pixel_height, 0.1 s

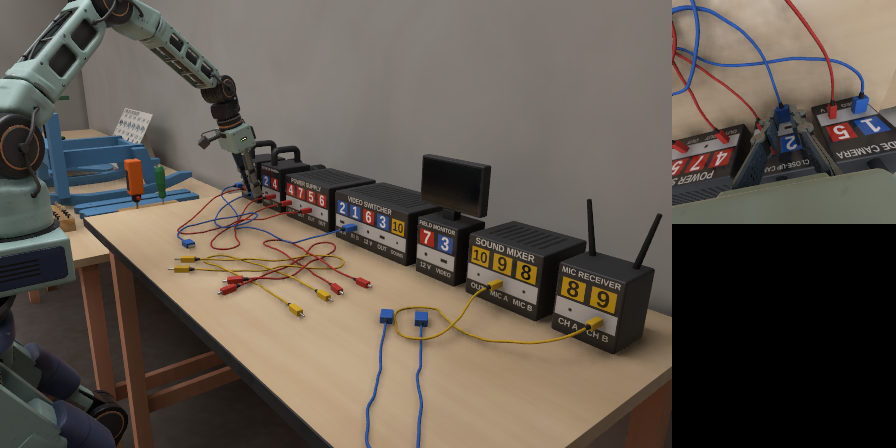R -227 350 1444, 24 95 18, -61 0 79, 20. Base. Camera 415, 0 30 95, 100 0 0

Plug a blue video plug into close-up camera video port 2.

R252187064500500501481 B500500500
